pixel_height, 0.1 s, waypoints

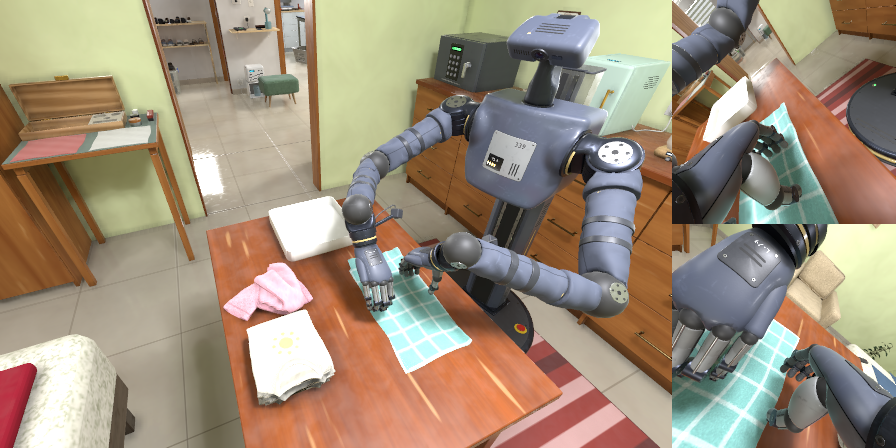R 103 632 552, 0 100 1, 38 1 -93, 56, tips 14 11 124, 21 82 125, 4 82 125, -13 83 121, -27 84 109. L 227 633 599, 1 100 0, 39 0 -92, 56, tips 15 -11 124, 21 -82 125, 4 -82 125, -13 -83 122, -28 -85 109. Base. Camera 679, 0 60 80, 100 0 0

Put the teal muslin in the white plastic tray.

R376299022499500500499t500500500i500500500m500500500r500499500l500499500 L421286022500501500499t500500500i500500500m500500500r500501500l500501500 B500500500
